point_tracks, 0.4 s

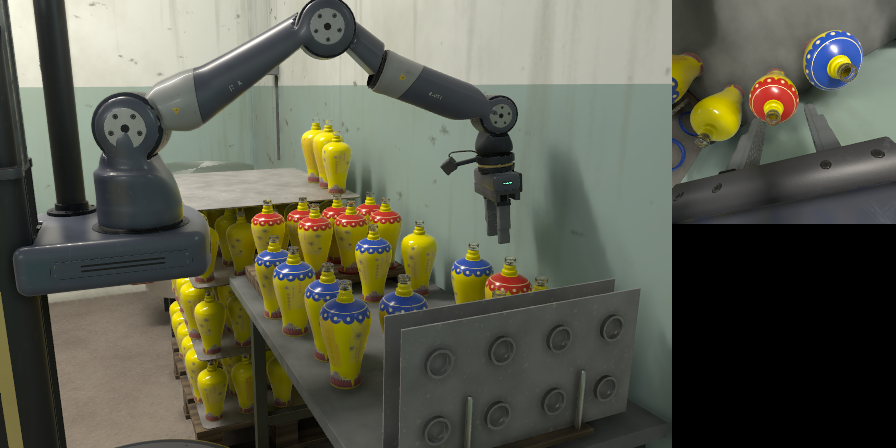R 308 17 1104, 10 96 24, -10 -23 97, 48. Base. Camera 504, -1 -97 -23
0: (494.5, 170.0, 1.075)
1: (503.7, 236.7, 1.072)
2: (490.5, 227.9, 1.137)
base: (0.000, 0.000, 0.000)

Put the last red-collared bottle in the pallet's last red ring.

0: (507.9, 180.2, 1.060)
1: (517.2, 247.9, 1.057)
2: (504.1, 238.3, 1.122)
